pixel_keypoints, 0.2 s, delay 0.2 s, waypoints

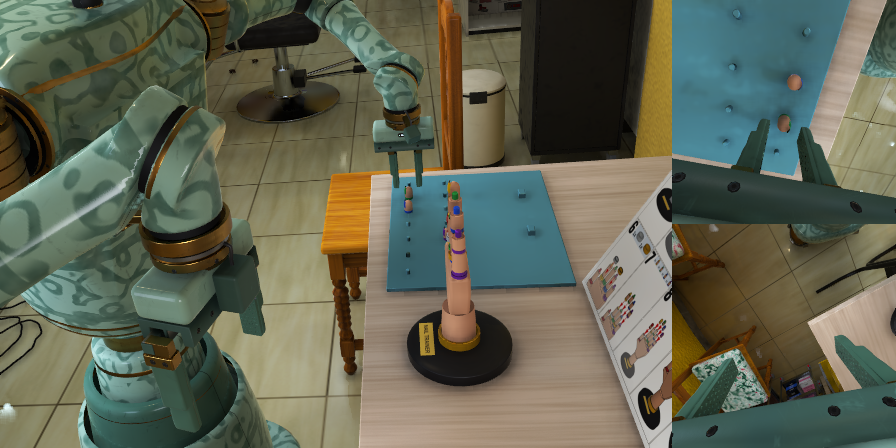R -99 123 622, 11 85 52, 36 -52 77, 110. L 139 -85 1383, 12 85 51, -99 5 15, 33. Base. Camera 1463, -11 -85 -52

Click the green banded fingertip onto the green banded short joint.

R357540500 L565360506558445505584443506 B500500500
